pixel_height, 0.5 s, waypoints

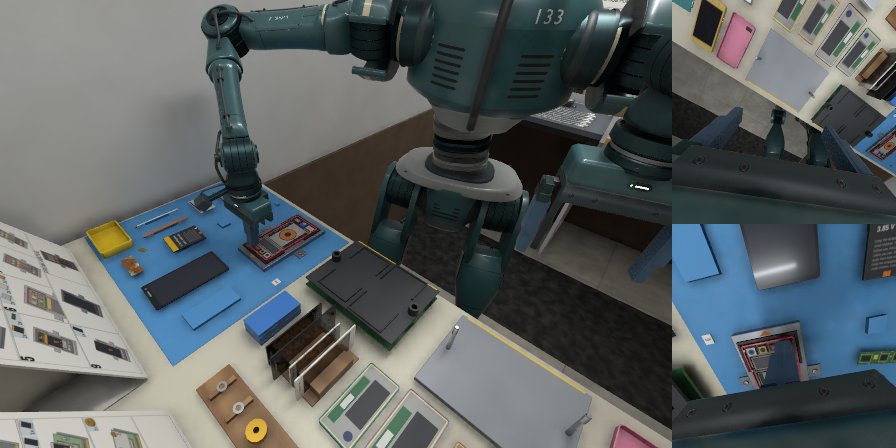R -173 498 562, 0 100 0, -74 0 68, 0. L 295 261 282, 0 100 0, -92 0 40, 110. Base. Camera 532, 2 62 78, 100 -3 0

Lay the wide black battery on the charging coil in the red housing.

R221227056500427500552 L579252272500500500500 B500500500
